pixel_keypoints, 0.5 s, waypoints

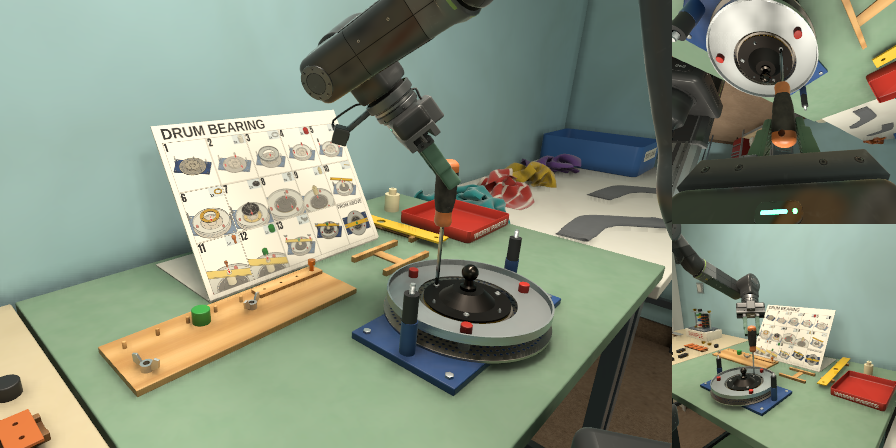R 163 -71 700, 62 73 28, -5 -32 95, 32. Base. Camera 1239, 2 -94 -34

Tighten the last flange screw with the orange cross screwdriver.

R568327567607430527612427479 B500500500
